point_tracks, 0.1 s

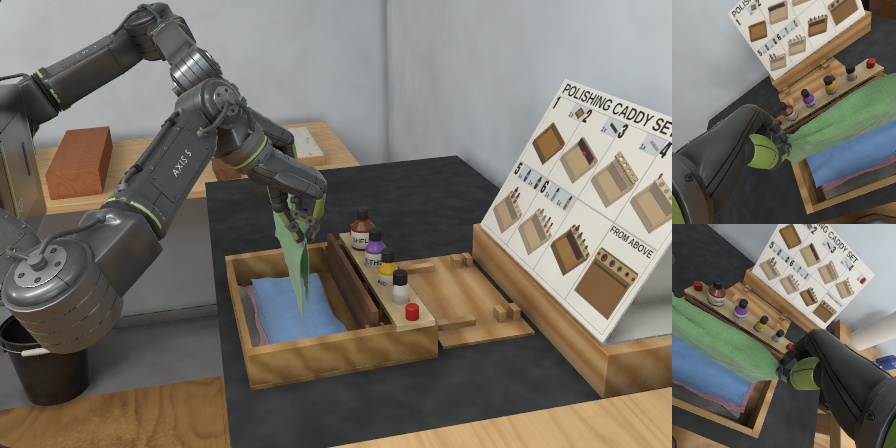R -51 15 976, 4 90 44, 97 -14 20, 0, tips 16 47 123, 16 61 125, 6 45 63, -10 43 56, -22 42 51. L -102 -63 1166, 6 94 34, -97 14 -21, 0, tips 16 -46 121, 16 -62 123, 7 -45 63, -10 -43 56, -22 -42 51. Base. Camera 591, -5 -92 -39
0: (292.9, 152.9, 0.923)
1: (291.3, 234.6, 0.974)
2: (305.3, 232.6, 0.978)
3: (0.016, 0.047, 0.123)
4: (0.016, 0.061, 0.125)
5: (0.006, 0.045, 0.063)
6: (-0.010, 0.043, 0.056)
7: (-0.022, 0.042, 0.051)
10: (267.2, 114.1, 1.126)
11: (268.4, 186.0, 1.164)
12: (280.1, 184.4, 1.169)
13: (0.016, -0.046, 0.121)
14: (0.016, -0.062, 0.123)
15: (0.007, -0.045, 0.063)
16: (-0.010, -0.043, 0.056)
17: (-0.022, -0.042, 0.051)
base: (0.000, 0.000, 0.000)

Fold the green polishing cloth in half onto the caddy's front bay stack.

0: (302.3, 153.7, 0.926)
1: (300.3, 235.1, 0.976)
2: (314.3, 233.1, 0.980)
3: (0.018, 0.063, 0.116)
4: (0.019, 0.041, 0.117)
6: (-0.011, 0.042, 0.056)
7: (-0.021, 0.041, 0.051)
10: (275.5, 114.5, 1.130)
11: (276.6, 186.1, 1.169)
12: (288.2, 184.5, 1.173)
13: (0.016, -0.048, 0.121)
14: (0.016, -0.059, 0.123)
17: (-0.021, -0.042, 0.051)
